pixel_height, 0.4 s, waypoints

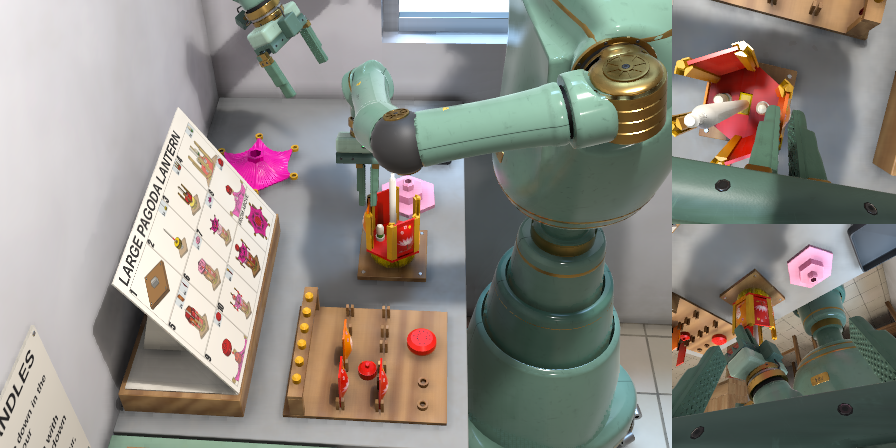R -105 924 1349, 47 85 -24, 48 -2 88, 110. L 3 1078 1166, -3 92 -39, -100 0 10, 9. Base. Camera 1220, -4 70 71, 100 5 0

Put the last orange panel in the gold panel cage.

R304073296 L363198173500500500504 B500500500
